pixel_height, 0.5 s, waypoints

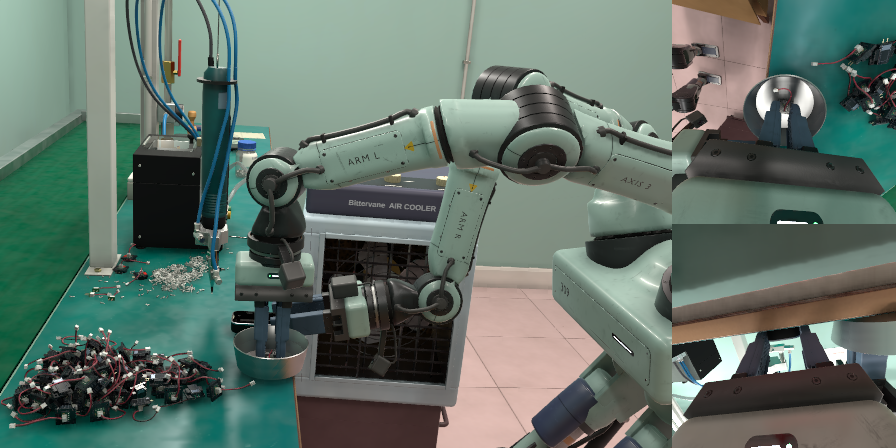R -46 433 970, -98 20 -4, 4 0 -100, 43. L -52 427 864, 0 100 -1, -99 0 -11, 14. Camera 451, 2 28 96, 100 -7 0

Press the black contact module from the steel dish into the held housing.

R280318017500500499496 L269347023501500501494
